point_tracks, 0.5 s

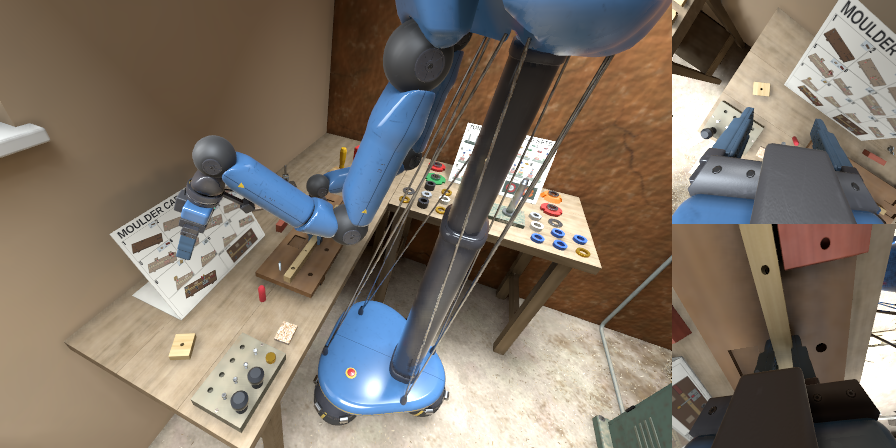R -73 53 1132, -8 77 63, 92 30 -25, 23. L -321 33 702, -45 70 56, -2 -63 78, 82. Base. Camera 814, 8 -78 -63
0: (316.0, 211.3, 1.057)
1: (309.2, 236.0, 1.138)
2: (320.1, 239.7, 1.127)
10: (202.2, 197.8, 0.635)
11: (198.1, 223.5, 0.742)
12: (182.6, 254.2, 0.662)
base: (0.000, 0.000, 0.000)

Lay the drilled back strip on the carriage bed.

0: (316.1, 212.7, 1.059)
1: (308.2, 236.4, 1.143)
2: (322.0, 241.1, 1.130)
10: (201.8, 197.7, 0.635)
11: (197.9, 223.4, 0.742)
12: (182.3, 254.1, 0.663)
